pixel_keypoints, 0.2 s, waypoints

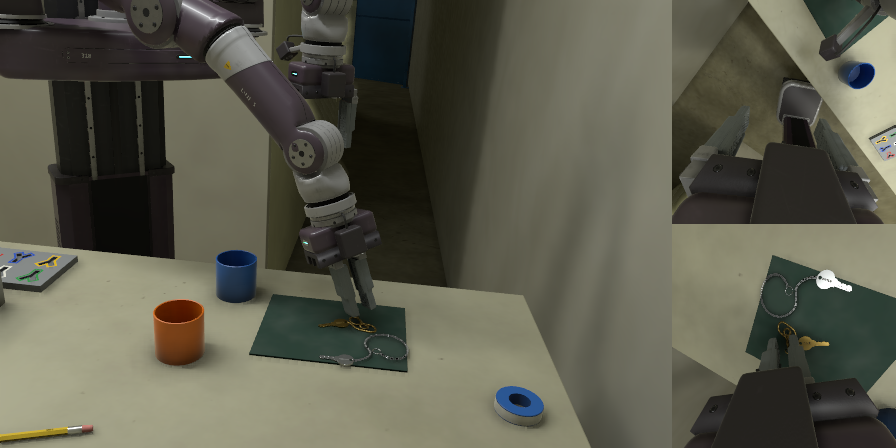R 32 110 819, 27 94 22, -88 33 -34, 16. L -30 -134 952, -7 93 36, -83 14 -53, 94. Camera 431, 7 -93 -36

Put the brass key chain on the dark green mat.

R493463486528579486505593486 L484262500450379500509372500
